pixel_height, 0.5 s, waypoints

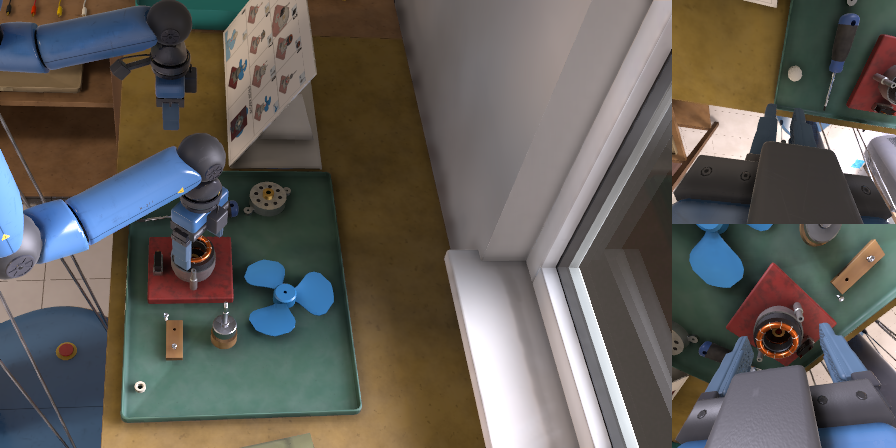R -74 1275 973, 0 100 0, -54 0 -84, 81. L -150 1222 1220, 0 100 0, 10 0 -99, 19. Base. Camera 1399, 10 77 63, 99 -13 0

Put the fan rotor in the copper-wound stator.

R226292147500500500500 L170117177 B500500500
